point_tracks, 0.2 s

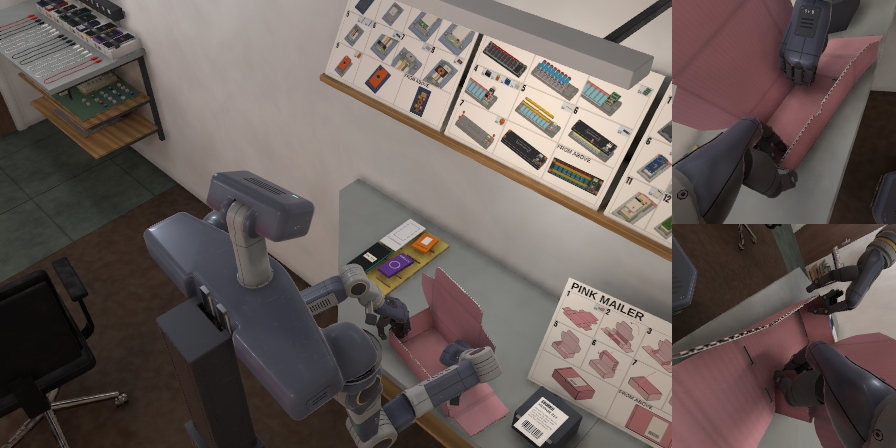R 333 389 1801, 39 46 80, -72 -39 57, 0, tips 27 54 118, 18 60 125, 5 50 121, -12 55 122, -26 56 109. L 155 306 1860, -3 77 64, -99 6 -12, 19, tips 15 -24 124, 15 -72 125, 6 -43 74, -10 -40 66, -21 -39 60. Base. Camera 1545, -5 -73 -68
0: (448.7, 355.9, 1.705)
1: (463.3, 371.4, 1.795)
2: (457.1, 367.6, 1.806)
3: (0.027, 0.054, 0.118)
4: (0.018, 0.060, 0.125)
5: (0.005, 0.050, 0.121)
6: (-0.012, 0.055, 0.122)
7: (-0.026, 0.056, 0.109)
10: (395.4, 304.3, 1.783)
11: (384.6, 335.0, 1.858)
12: (398.5, 333.9, 1.862)
13: (0.015, -0.024, 0.124)
14: (0.015, -0.072, 0.125)
15: (0.006, -0.043, 0.074)
16: (-0.010, -0.040, 0.066)
17: (-0.021, -0.039, 0.060)
base: (0.000, 0.000, 0.000)

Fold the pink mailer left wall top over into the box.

0: (448.0, 358.7, 1.714)
1: (462.4, 374.5, 1.803)
2: (456.2, 370.7, 1.815)
3: (0.022, 0.077, 0.101)
4: (0.019, 0.035, 0.114)
5: (0.005, 0.049, 0.120)
10: (394.8, 303.4, 1.787)
11: (384.3, 332.4, 1.866)
12: (397.3, 333.0, 1.866)
14: (0.014, -0.066, 0.124)
